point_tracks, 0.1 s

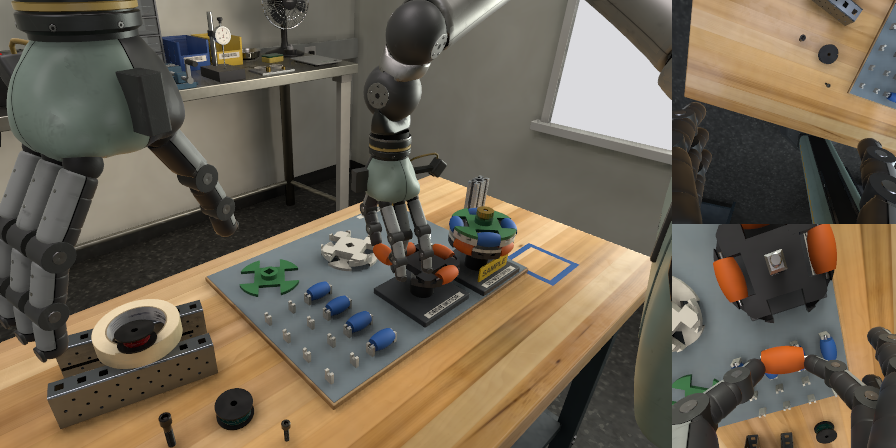R 77 32 705, 1 90 45, 45 39 -80, 33, tips 0 -26 144, 23 77 145, 0 25 148, -23 78 145. L -135 25 314, 0 87 49, 58 -39 71, 126, tips 0 76 145, 23 -74 147, 0 -74 147, -23 -74 147. Base. Camera 513, 0 -87 -49
0: (387.4, 170.9, 0.652)
1: (375.0, 236.3, 0.726)
2: (393.3, 250.9, 0.684)
3: (0.000, -0.026, 0.144)
4: (0.023, 0.077, 0.145)
5: (0.000, 0.025, 0.148)
6: (-0.023, 0.078, 0.145)
10: (96.8, 82.3, 0.255)
11: (220.7, 218.2, 0.366)
12: (29.2, 315.4, 0.262)
13: (0.000, 0.076, 0.145)
14: (0.023, -0.074, 0.147)
15: (0.000, -0.074, 0.147)
16: (-0.023, -0.074, 0.147)
base: (0.000, 0.000, 0.000)

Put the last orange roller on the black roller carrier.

0: (407.5, 171.5, 0.657)
1: (395.5, 238.7, 0.724)
2: (412.9, 247.9, 0.697)
3: (0.000, -0.001, 0.135)
4: (0.023, 0.078, 0.145)
5: (0.000, -0.016, 0.126)
10: (97.7, 82.4, 0.255)
11: (221.3, 218.3, 0.366)
12: (30.1, 315.4, 0.262)
